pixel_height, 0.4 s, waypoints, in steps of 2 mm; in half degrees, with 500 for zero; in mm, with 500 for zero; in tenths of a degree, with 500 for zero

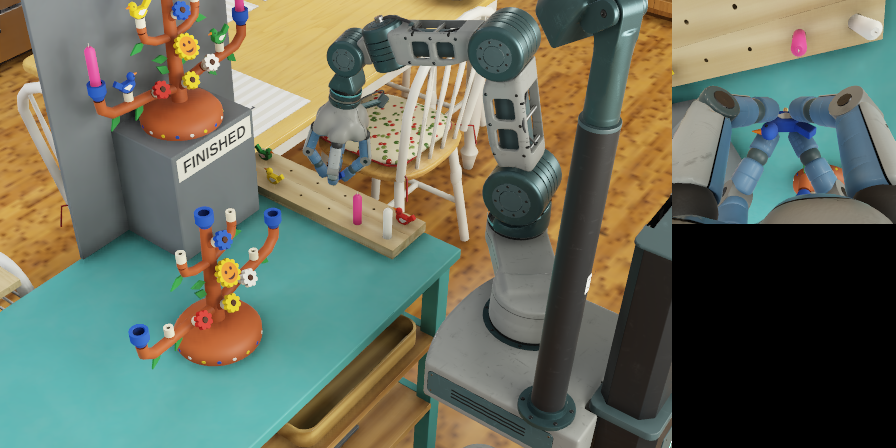R -15 1066 1521, -12 99 1, -14 -1 -99, 20, tips 0 -19 157, 20 0 157, 0 20 157, -20 0 157. Base. Camera 2072, -1 62 79, 100 1 0

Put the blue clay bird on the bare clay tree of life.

R308173544485538512485t500509496i486500493m500486493r514500493 B500500500
